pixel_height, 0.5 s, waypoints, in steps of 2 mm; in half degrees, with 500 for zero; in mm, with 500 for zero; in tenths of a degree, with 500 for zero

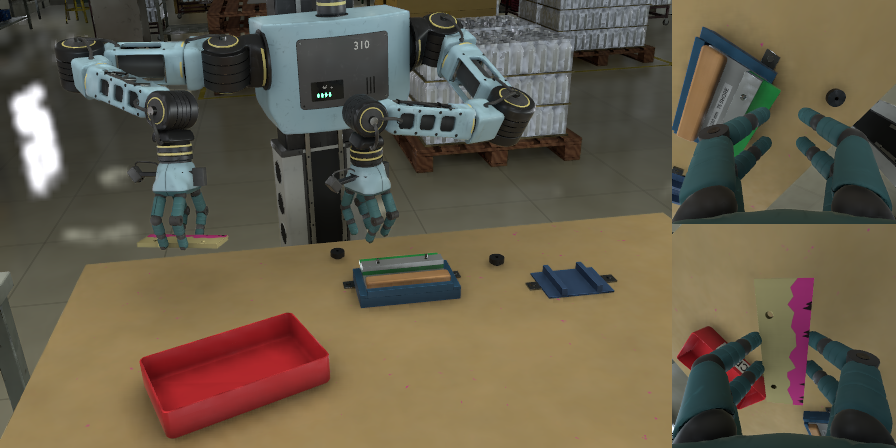R -294 502 1067, -1 97 -25, 24 24 94, 44, tips 18 -30 131, 19 30 131, -19 30 131, -19 -30 131. L 38 545 1164, 1 100 0, -62 1 79, 28, tips 19 22 131, 19 -22 131, -19 -22 131, -19 22 131. Base. Camera 1412, -2 42 91, 100 5 0

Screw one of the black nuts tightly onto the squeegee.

R181237455500500500485t500513497i500476493m500476493r500523494 L346225429500455500501t500499500i500500500m500500500r500500500
